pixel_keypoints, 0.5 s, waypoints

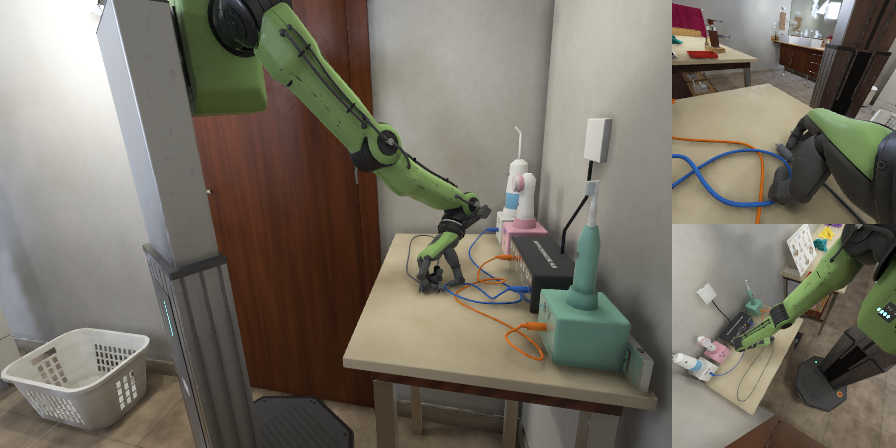R 247 152 762, 15 97 -19, -96 10 -25, 17, tips 18 25 106, 17 70 108, 7 44 74, -10 40 65. Base. Camera 373, -9 -96 -27

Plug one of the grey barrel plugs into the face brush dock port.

R596522500611598498600601500t498501501i500495500m500500500r500500499 B500500500
